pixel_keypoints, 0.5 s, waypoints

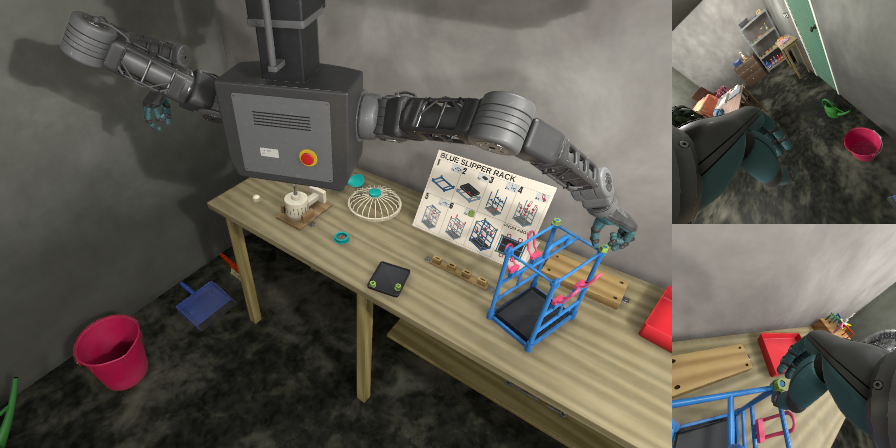R 702 52 1141, 3 78 63, 100 1 -6, 28, tips 15 26 124, 24 68 125, 7 69 125, -10 40 66. L -566 -326 1421, 2 78 63, 57 -53 63, 26, tips 15 -26 124, 24 -68 126, 6 -67 125, -10 -40 66. Base. Camera 1078, -3 -78 -63

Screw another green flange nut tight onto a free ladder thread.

R783473501757528501773529502t500504500i500495500m500494500r500500500 L316296500333344502319354498t500501500i500499500m500499500r500500500 B500500500
